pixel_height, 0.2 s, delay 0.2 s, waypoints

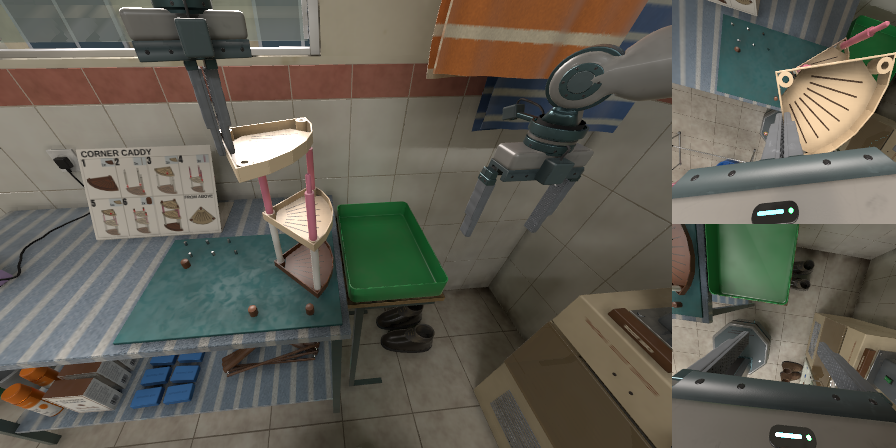R 330 316 368, 0 100 0, 100 0 9, 128. L -182 156 383, -1 100 -1, 87 1 48, 2. Base. Camera 583, 0 64 77, 100 0 0

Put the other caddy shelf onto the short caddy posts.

R499226266 L269144408500459500498 B500500500
